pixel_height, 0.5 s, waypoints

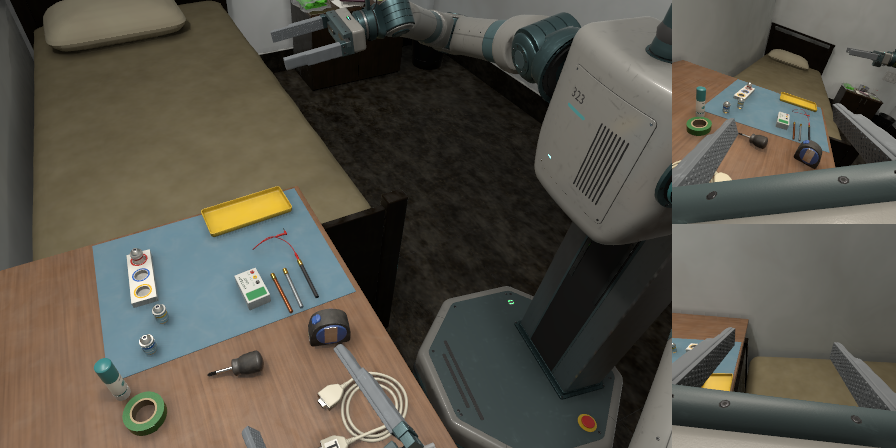R -111 440 966, -95 15 -29, -29 1 96, 128. L -39 515 232, -46 20 87, 75 -44 50, 128. Camera 733, 0 71 70, 100 0 0

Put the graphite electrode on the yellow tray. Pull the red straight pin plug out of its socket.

R283055279497491505491 L300385215496502501491
